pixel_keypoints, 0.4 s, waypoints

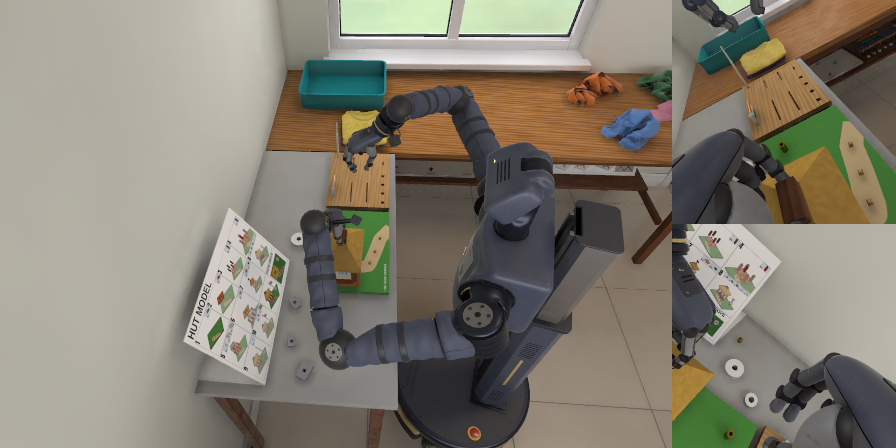R 74 -172 1277, 3 63 77, -100 0 4, 21, tips 15 29 124, 24 64 125, 6 65 125, -10 40 66, -21 39 60. L 18 35 1277, 26 61 75, -7 78 -62, 20, tips 14 -23 124, 17 -72 125, 6 -45 63, -10 -43 56, -22 -42 51. Base. Camera 1187, -4 -64 -77

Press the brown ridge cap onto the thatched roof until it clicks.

R524366499529413500519414499t500500500m500500500l500500499 L494477498505520502505510495t502478494i502523493m500500501r500500500l501500501 B500500500
